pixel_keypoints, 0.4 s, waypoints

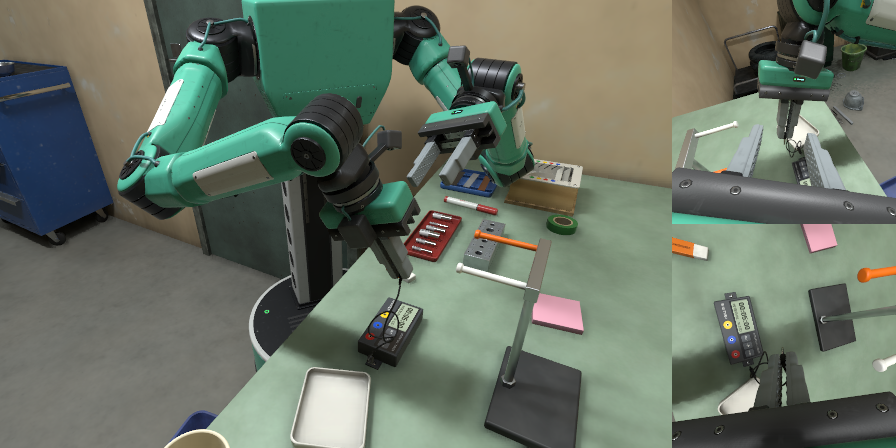R 85 58 553, 47 75 46, 76 -8 -64, 6. L 132 -67 570, -54 74 -39, -62 -4 78, 45. Camera 512, -3 -86 -51

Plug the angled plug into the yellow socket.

R544497621567605576580598599 L630343499576428499614424499
